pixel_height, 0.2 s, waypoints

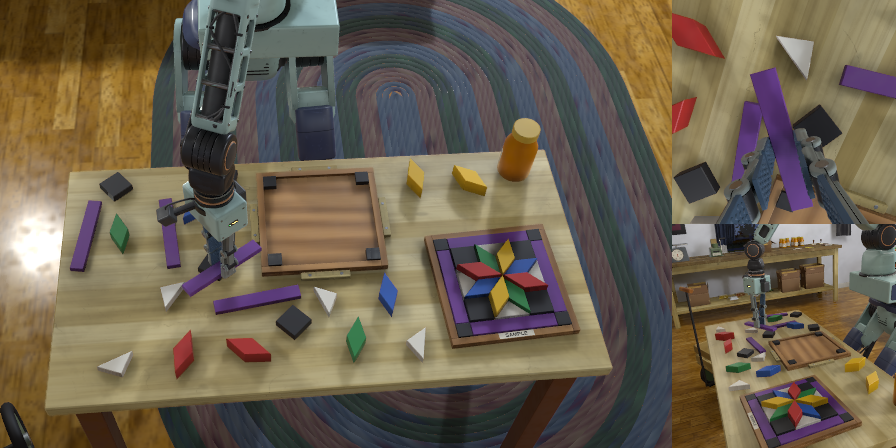R -143 1255 811, 0 100 -5, -66 4 75, 24. Base. Camera 1334, 4 81 58, 100 -4 0

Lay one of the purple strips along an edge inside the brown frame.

R302246070498544497494 B501500500
